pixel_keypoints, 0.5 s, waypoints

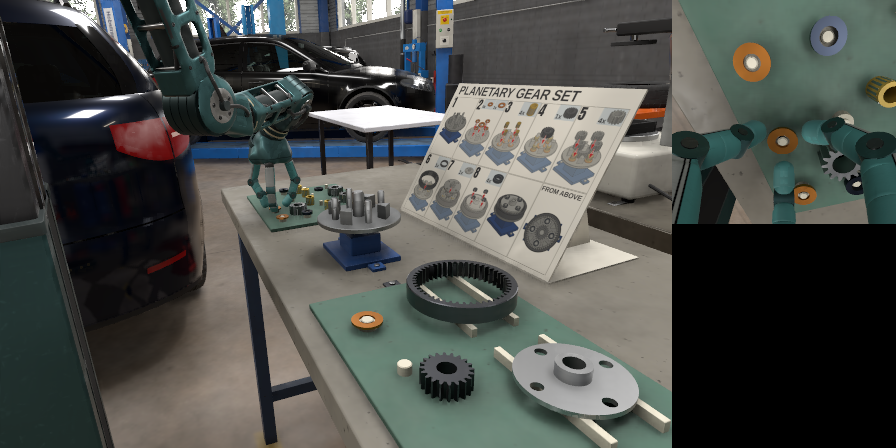R -137 -49 1069, 5 95 32, 88 11 -46, 35, tips 0 -26 153, 22 13 152, -22 13 152. Base. Camera 318, -5 -94 -32

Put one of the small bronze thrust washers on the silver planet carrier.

R434393503431471501448474504t500505500i496498500m503498500 B500500500
